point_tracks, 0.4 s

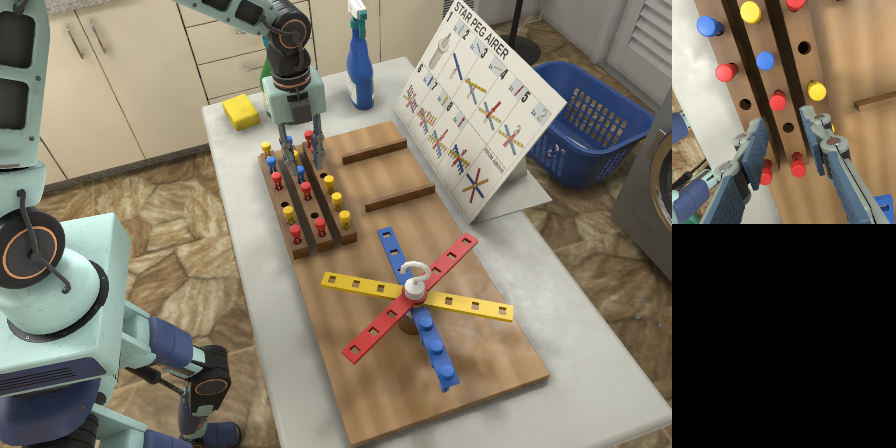R -59 -121 1012, 7 65 76, 95 -27 14, 36. Base. Camera 843, -8 -65 -76
0: (296.1, 109.4, 0.922)
1: (290.1, 163.8, 1.008)
2: (318.2, 156.5, 1.016)
base: (0.000, 0.000, 0.000)

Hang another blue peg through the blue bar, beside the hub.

0: (289.0, 113.6, 0.993)
1: (283.6, 163.6, 1.080)
2: (309.8, 156.8, 1.088)
